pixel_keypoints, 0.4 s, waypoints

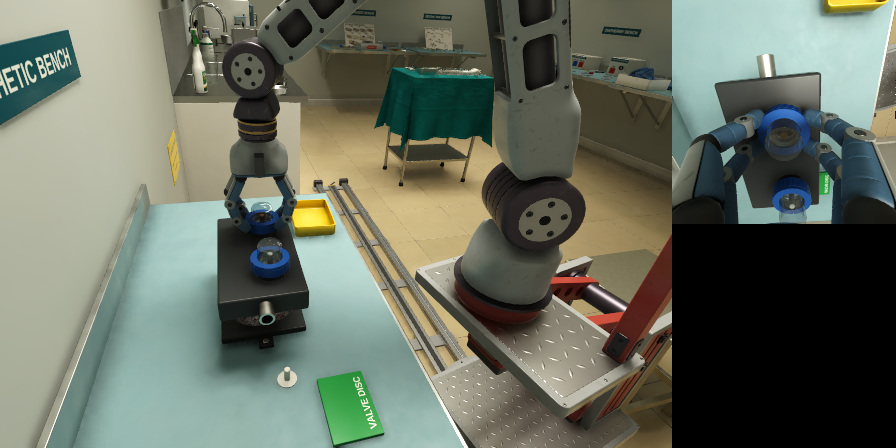R -132 -10 667, -6 86 51, 98 -5 19, 41, tips 19 -28 146, 18 29 146, -18 27 146, -18 -27 146. Base. Camera 490, 6 -86 -51

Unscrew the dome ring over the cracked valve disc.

R423394501413492495438485507t498526490i500461482m500461482r500538482
